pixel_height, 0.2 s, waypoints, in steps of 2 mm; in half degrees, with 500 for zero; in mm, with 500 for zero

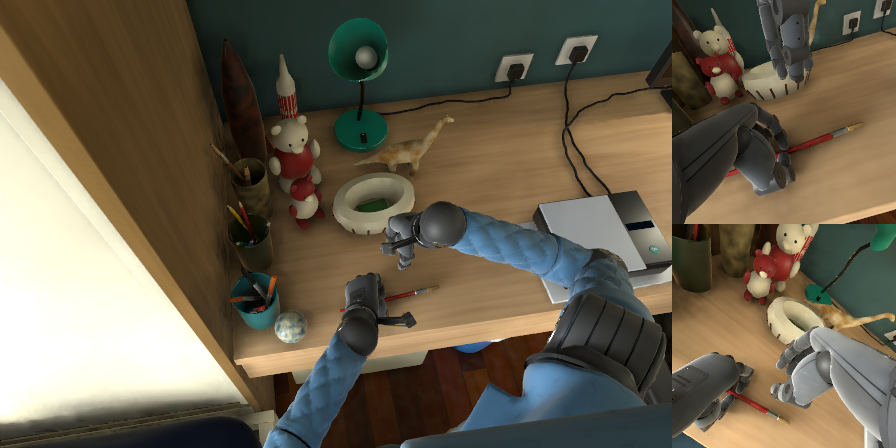R 115 870 464, -3 98 -21, -22 20 95, 23, tips 17 27 124, 25 66 125, 6 67 125, -14 67 121. L 82 977 416, 37 91 17, 27 7 -96, 0, tips 19 -32 106, 24 -53 109, 6 -43 69, -13 -40 61. Camera 1765, -1 85 53, 100 1 0

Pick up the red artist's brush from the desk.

R398243460t500500501i500500500m500500500r500501500 L376295403500500500500t499496501i500504498m500500500r500499499
